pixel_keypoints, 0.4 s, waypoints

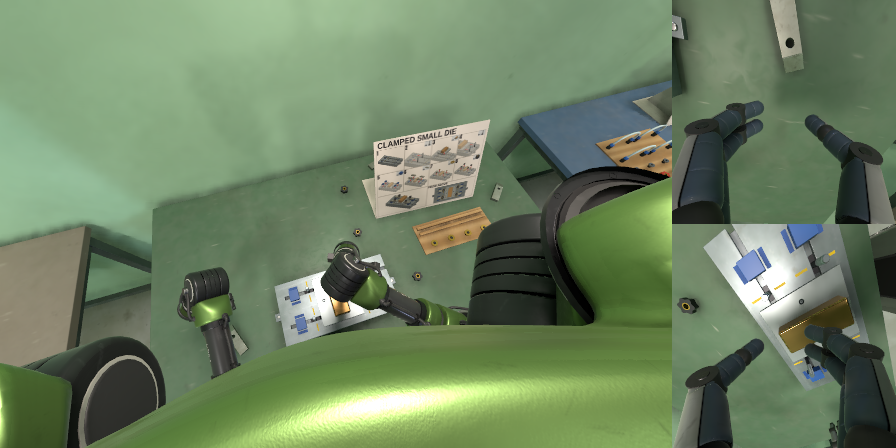R 25 142 709, 0 45 89, -12 89 -45, 44, tips 0 -31 145, 12 31 146, -12 30 147. L -356 261 732, -1 43 90, -91 37 -19, 46, tips 0 32 145, 12 -30 147, -12 -31 147. Base. Camera 856, 0 -43 -90

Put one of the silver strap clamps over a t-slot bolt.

R544501587543512573532539579t500500500i500500500m500500500 L374671466382686464404657478t500500500i500501500m500500500 B500500500
